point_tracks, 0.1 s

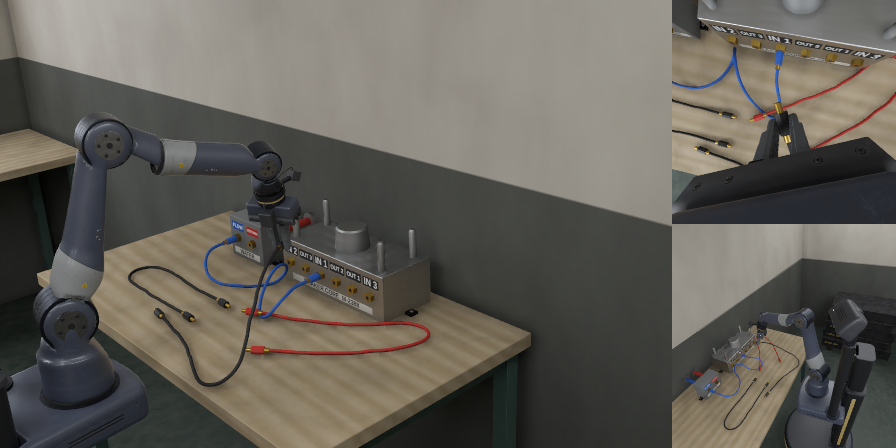R -124 44 1920, 15 80 58, 93 9 -36, 17. Base. Camera 938, -6 -93 -36
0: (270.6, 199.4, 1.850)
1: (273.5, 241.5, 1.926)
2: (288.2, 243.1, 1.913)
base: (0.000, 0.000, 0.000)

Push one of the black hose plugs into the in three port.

0: (292.1, 201.6, 1.823)
1: (300.3, 244.8, 1.895)
2: (307.8, 246.3, 1.884)
